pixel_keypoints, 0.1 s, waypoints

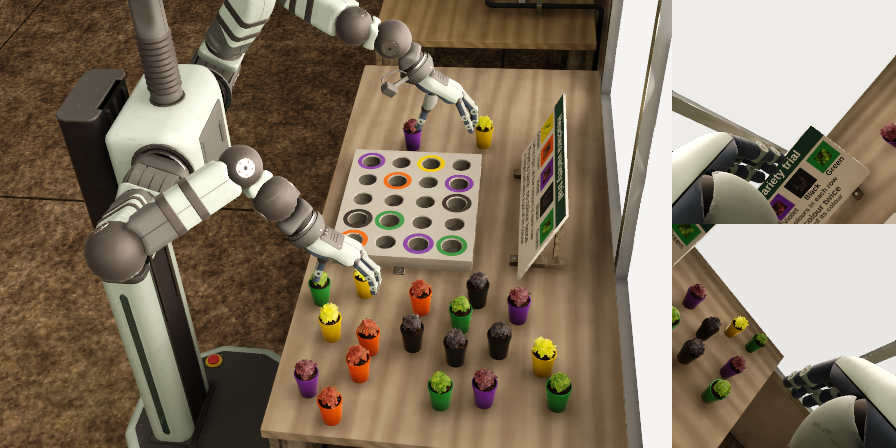R 16 91 1504, 8 76 65, 98 5 -18, 81, tips 13 -10 103, 18 89 104, 3 90 105, -11 90 102. L 207 -186 1723, 8 76 65, -98 -5 18, 81, tips 13 10 103, 18 -89 104, 3 -89 105, -11 -90 102. Base. Camera 1370, -8 -76 -65

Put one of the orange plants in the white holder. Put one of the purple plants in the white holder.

R532520512510598511562602512t500510501i500491501m500491500r500492500 L592321499570397501615405497t500490501i500509501m500507500r500508500 B500500500
